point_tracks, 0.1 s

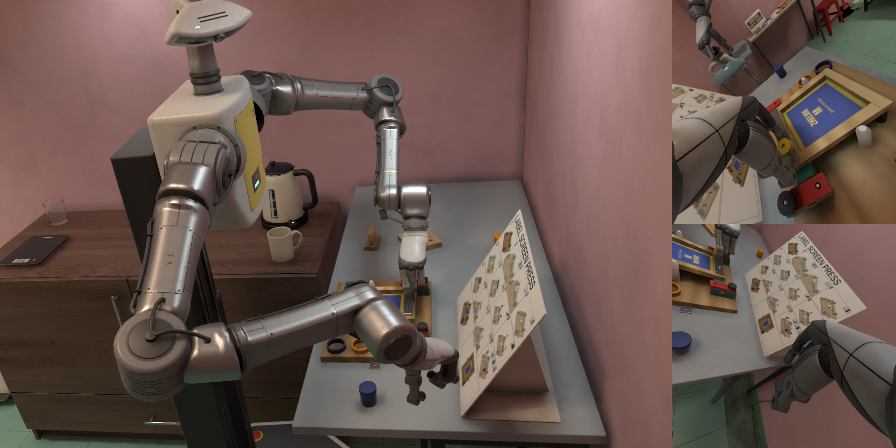R 170 303 1070, 11 89 45, 75 -37 54, 17, tips 16 27 122, 17 75 123, 7 47 80, -11 43 71. L 189 164 1510, 11 88 46, 19 -47 86, 16, tips 16 -28 122, 17 -74 123, 7 -47 80, -11 -43 71. Base. Camera 922, -11 -89 -45
0: (426.4, 337.3, 1.016)
1: (422.0, 395.7, 1.060)
2: (435.7, 385.0, 1.080)
3: (0.016, 0.027, 0.122)
4: (0.017, 0.075, 0.123)
5: (0.007, 0.047, 0.080)
6: (-0.011, 0.043, 0.071)
10: (406.2, 246.6, 1.455)
11: (409.5, 283.2, 1.526)
12: (408.3, 291.2, 1.494)
13: (0.016, -0.028, 0.122)
14: (0.017, -0.074, 0.123)
15: (0.007, -0.047, 0.080)
16: (-0.011, -0.043, 0.071)
base: (0.000, 0.000, 0.000)

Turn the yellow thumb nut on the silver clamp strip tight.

0: (426.5, 337.6, 1.016)
1: (422.1, 396.0, 1.060)
2: (435.8, 385.3, 1.080)
3: (0.016, 0.028, 0.122)
10: (406.1, 247.0, 1.456)
11: (409.3, 283.9, 1.525)
12: (408.3, 291.2, 1.497)
13: (0.017, -0.032, 0.122)
14: (0.018, -0.071, 0.123)
16: (-0.011, -0.043, 0.070)
